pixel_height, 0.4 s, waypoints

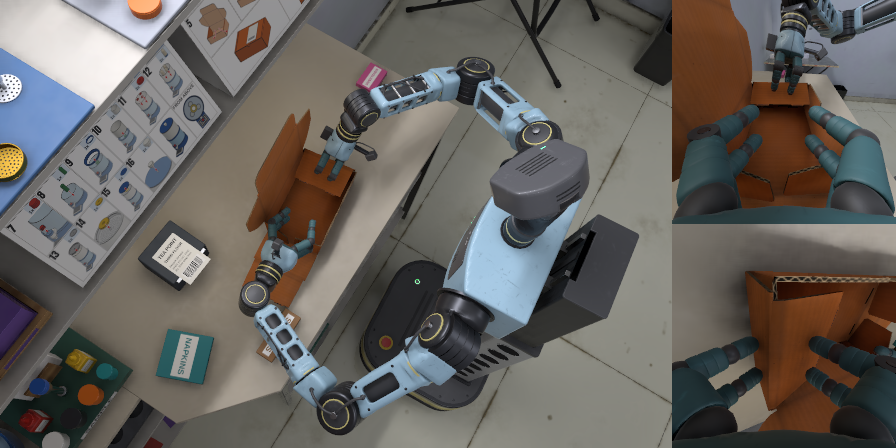R 43 1436 650, -35 89 -29, -29 -40 -87, 45, tips 19 -31 114, 19 30 114, -19 30 114, -19 -30 114. L -22 1397 493, 43 18 89, 90 -2 -43, 51, tips 19 33 131, 19 -34 132, -19 -33 132, -19 32 131. Base. Camera 1491, 5 94 33, 100 -5 0

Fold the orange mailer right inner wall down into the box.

R323171035541511499500t500499499i500500500m500501500r500500500 L297222091500500500501t500500500i500500500m500501500r500498499 B500500500
